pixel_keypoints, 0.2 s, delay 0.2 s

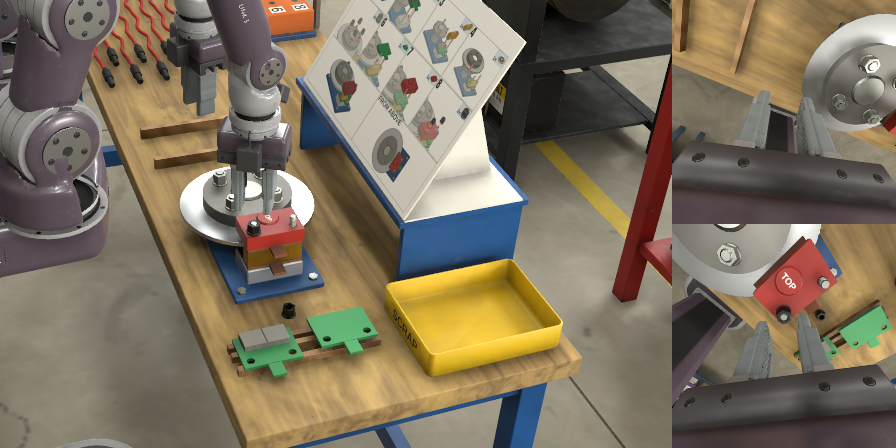R -116 -33 1587, -5 80 60, 99 13 -9, 30. L -216 -193 1762, -6 80 59, 58 51 -63, 32. Base. Camera 1070, 6 -81 -59

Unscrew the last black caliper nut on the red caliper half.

R418363503400466502435473503 L362213500 B500500500
